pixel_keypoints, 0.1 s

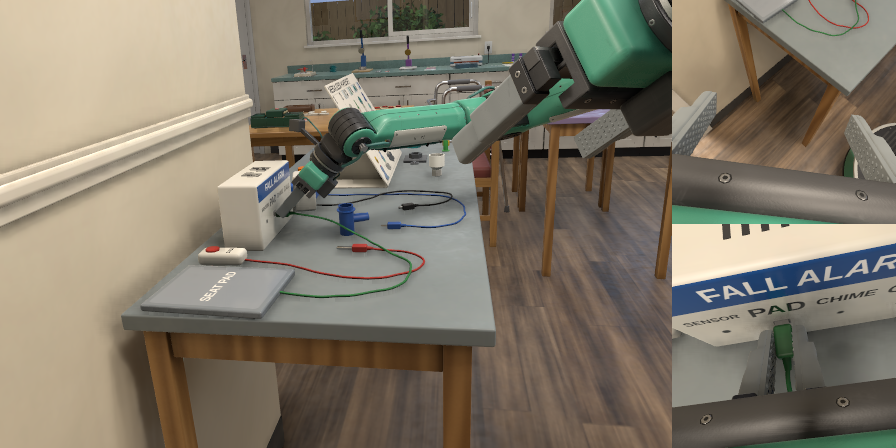R -102 -30 1131, -63 68 37, 20 -33 92, 15. L 146 -60 412, -37 41 84, 90 -8 44, 110. Base. Camera 384, -6 -95 -32

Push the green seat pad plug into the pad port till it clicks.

R479414504440479510443474497 L837207501756374501625380501 B500500500
